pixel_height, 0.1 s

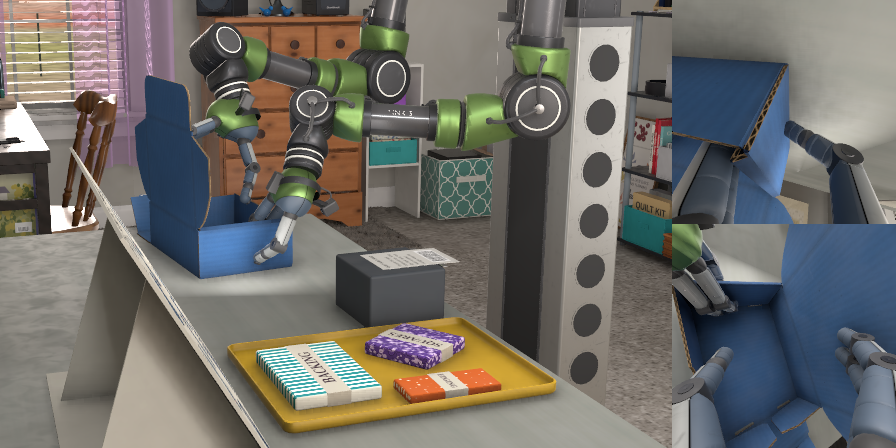R -200 322 1637, -26 70 -66, -84 -51 -20, 115, tips 0 -66 146, 12 65 146, -12 65 147. L -118 428 1542, -48 88 0, 35 18 -92, 2, tips 0 7 141, 12 -13 145, -12 -12 145. Base. Camera 454, 0 24 97, 100 -1 0

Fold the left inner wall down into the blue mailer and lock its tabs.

R209180127509462529501t500499500i500500500m500500500 L258257022500500499498t500480489i500523489m500523489 B500500500
